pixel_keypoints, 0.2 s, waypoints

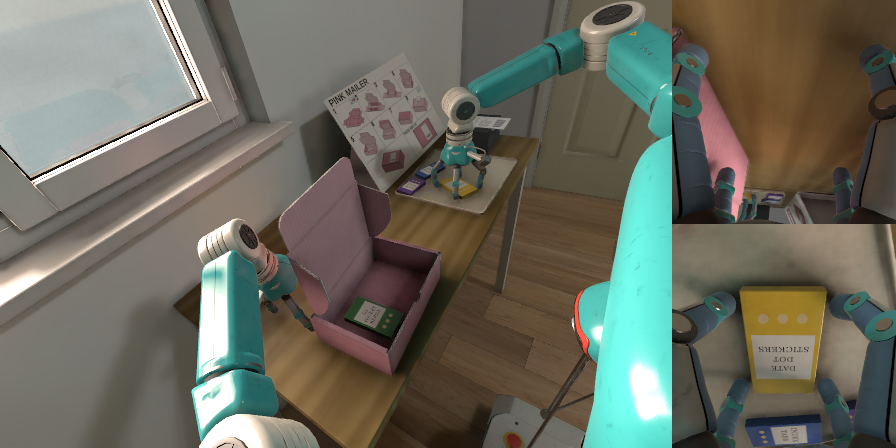R 326 -108 865, 20 76 62, -92 -7 39, 90, tips 0 -53 123, 50 0 123, 0 51 123, -51 0 123. L -66 139 648, 44 49 75, -85 49 19, 126, tips 0 72 123, 73 0 123, 0 -73 123, -73 0 123. Base. Camera 1273, -20 -76 -61

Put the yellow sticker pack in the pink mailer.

R621379502639441505600439500t500503500i494500500m500492500r506500500 L431568501i500500500m500500500r500500500 B500500500
